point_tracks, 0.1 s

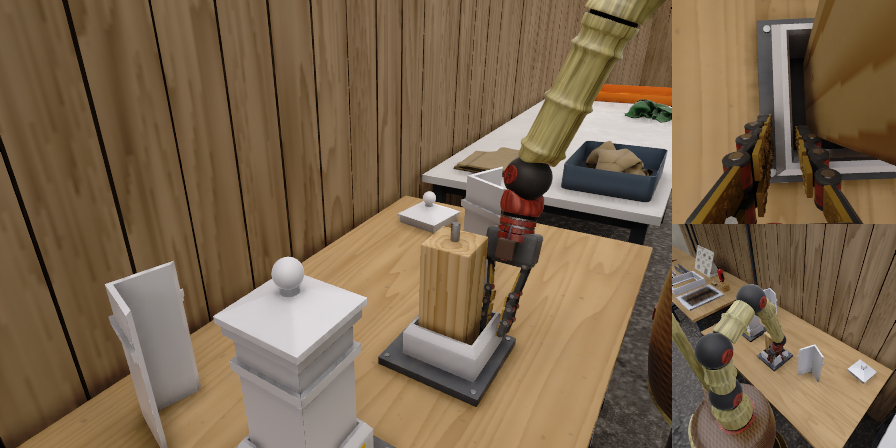R 304 186 924, -16 98 15, -80 -22 56, 22. Base. Camera 1388, -5 -91 -42
0: (508.1, 259.8, 0.906)
1: (505.3, 324.3, 0.912)
2: (483.9, 317.0, 0.935)
base: (0.000, 0.000, 0.000)

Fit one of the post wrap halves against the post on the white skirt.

0: (510.4, 250.4, 0.903)
1: (507.7, 315.1, 0.909)
2: (486.1, 308.1, 0.933)
